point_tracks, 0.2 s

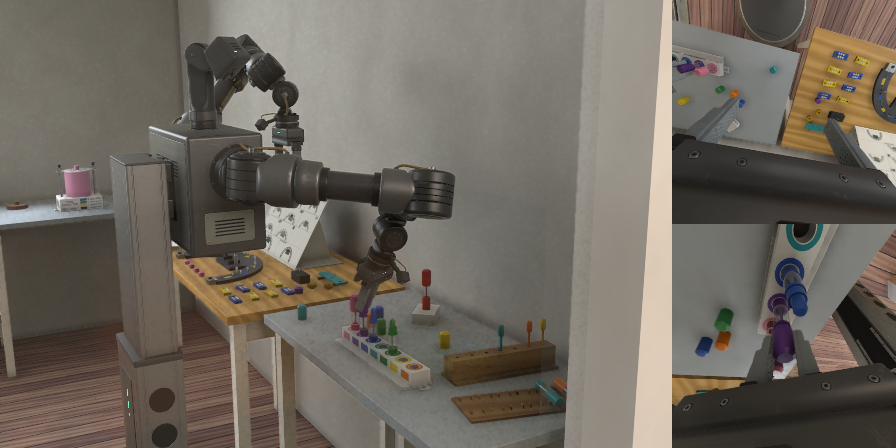R 70 201 1954, -29 87 40, -56 19 -81, 24. L -132 -148 2148, 2 98 22, -45 -18 88, 110. Base. Camera 734, -2 -98 -21
0: (377.6, 262.5, 1.906)
1: (367.5, 300.6, 1.972)
2: (358.1, 305.4, 1.936)
10: (285.8, 125.9, 2.122)
11: (278.2, 166.6, 2.204)
12: (296.6, 172.5, 2.091)
base: (0.000, 0.000, 0.000)

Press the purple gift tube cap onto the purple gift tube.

0: (372.6, 260.9, 1.914)
1: (364.5, 302.8, 1.964)
2: (360.3, 305.0, 1.947)
10: (285.6, 125.9, 2.123)
11: (278.0, 166.6, 2.205)
12: (296.4, 172.4, 2.091)
